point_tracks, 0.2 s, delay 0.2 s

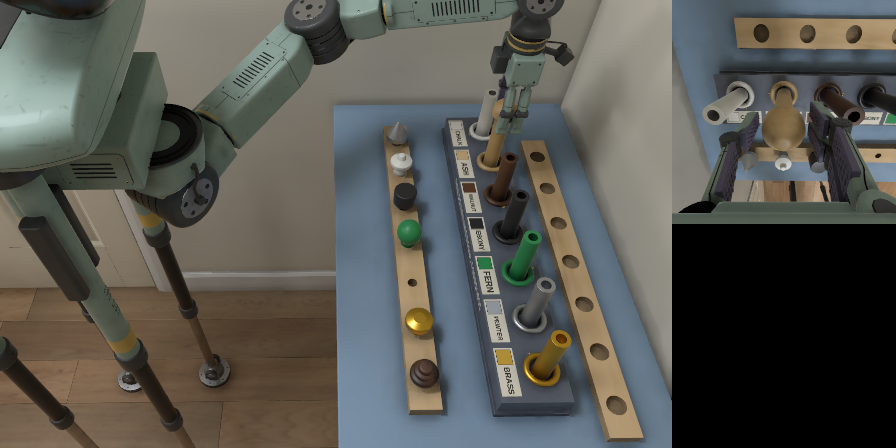R 313 -206 1088, 0 62 78, 2 78 -62, 59. Base. Camera 901, 0 -62 -78
0: (520.2, 57.4, 0.994)
1: (500.1, 98.0, 1.112)
2: (508.4, 126.4, 1.063)
base: (0.000, 0.000, 0.000)

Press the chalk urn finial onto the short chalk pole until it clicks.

0: (521.9, 50.5, 0.983)
1: (501.3, 91.9, 1.102)
2: (510.0, 121.0, 1.052)
